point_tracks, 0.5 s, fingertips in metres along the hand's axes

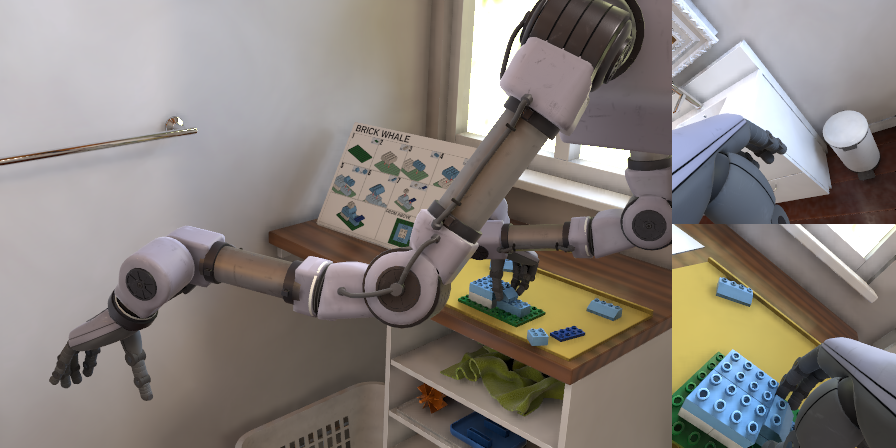R 360 141 1713, -1 95 32, 78 -20 60, 38, tips 14 21 124, 23 73 125, 5 73 124, -12 42 57, -28 40 52. L -317 225 1161, -1 94 34, 89 16 -43, 96, tips 15 12 123, 26 -105 124, 5 -106 125, -16 -106 122, -40 -102 103. Base. Camera 758, 1 -94 -34
0: (511.3, 236.2, 1.674)
1: (497.7, 293.5, 1.696)
2: (515.7, 286.8, 1.730)
3 thumb: (0.014, 0.021, 0.124)
4 index: (0.023, 0.073, 0.125)
5 middle: (0.005, 0.073, 0.124)
6 ring: (-0.012, 0.042, 0.057)
7 little: (-0.028, 0.040, 0.052)
10: (105.0, 304.3, 1.121)
11: (144.5, 391.1, 1.136)
12: (81.3, 371.3, 1.186)
13 thumb: (0.015, 0.012, 0.123)
14 index: (0.026, -0.105, 0.124)
15 middle: (0.005, -0.106, 0.125)
16 ring: (-0.016, -0.106, 0.122)
17 little: (-0.040, -0.102, 0.103)
base: (0.000, 0.000, 0.000)

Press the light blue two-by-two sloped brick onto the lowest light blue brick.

0: (516.8, 222.1, 1.674)
1: (502.5, 279.7, 1.695)
2: (521.5, 272.7, 1.732)
3 thumb: (0.015, 0.018, 0.124)
4 index: (0.023, 0.075, 0.126)
5 middle: (0.005, 0.075, 0.125)
6 ring: (-0.012, 0.041, 0.065)
7 little: (-0.027, 0.038, 0.059)
10: (105.1, 304.5, 1.121)
11: (144.6, 391.3, 1.136)
12: (81.4, 371.4, 1.186)
